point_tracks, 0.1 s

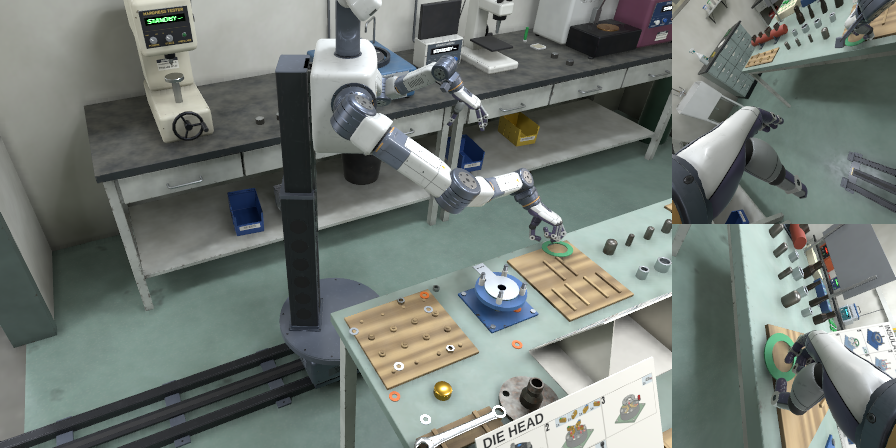R 666 61 1677, -1 96 30, 96 10 -27, 14, tips 17 27 107, 17 68 107, 6 43 74, -10 40 66, -22 39 60. L 472 -359 1911, 0 79 61, -96 -18 23, 96, tips 15 12 123, 21 -106 124, 4 -106 125, -13 -107 122, -28 -104 102. Base. Camera 1906, -1 -79 -61
0: (549.3, 205.8, 1.641)
1: (538.6, 241.7, 1.681)
2: (550.0, 242.8, 1.672)
3: (0.017, 0.027, 0.107)
4: (0.017, 0.068, 0.107)
5: (0.006, 0.043, 0.074)
6: (-0.010, 0.040, 0.066)
7: (-0.022, 0.039, 0.060)
10: (470.2, 93.0, 1.837)
11: (449.0, 122.0, 1.924)
12: (481.4, 126.2, 1.897)
13: (0.015, 0.012, 0.123)
14: (0.021, -0.106, 0.124)
15: (0.004, -0.106, 0.125)
16: (-0.013, -0.107, 0.122)
17: (-0.028, -0.104, 0.102)
base: (0.000, 0.000, 0.000)

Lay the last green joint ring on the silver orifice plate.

0: (548.4, 211.1, 1.646)
1: (537.8, 246.7, 1.686)
2: (549.2, 247.8, 1.677)
3: (0.017, 0.027, 0.106)
7: (-0.021, 0.039, 0.060)
10: (470.1, 93.0, 1.837)
11: (448.9, 122.0, 1.924)
12: (481.3, 126.2, 1.898)
